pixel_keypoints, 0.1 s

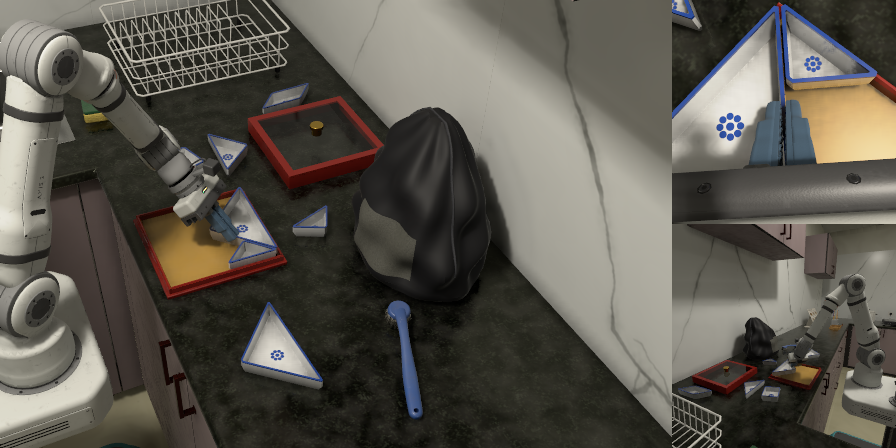R -211 19 1679, 58 73 36, -33 62 -71, 3. Base. Camera 1166, 3 -75 -66

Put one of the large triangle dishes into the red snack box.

R356446500399503504390522496 B500500500
